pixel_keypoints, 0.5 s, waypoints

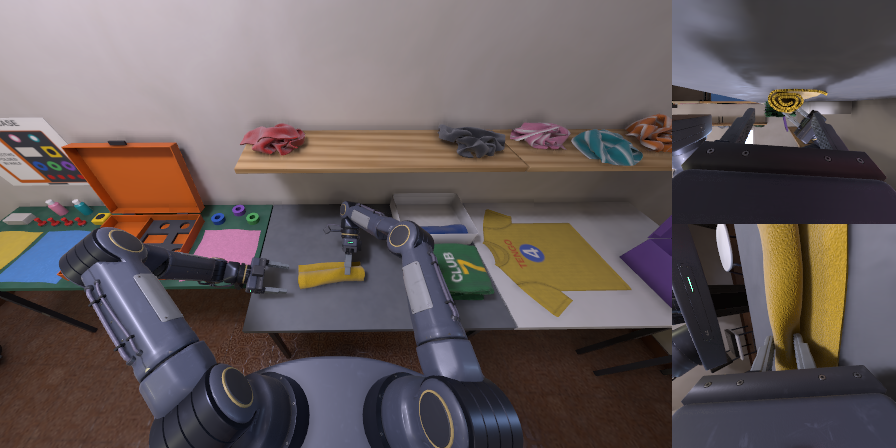R 42 173 831, -7 100 -4, -2 3 100, 28. L -183 193 797, 92 20 35, -6 -80 60, 82. Base. Head 0 48. Camera 774, 0 -67 -74

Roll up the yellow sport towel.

R512520500511569507510566493 L431577536464563533465600528 B500500500 E501500
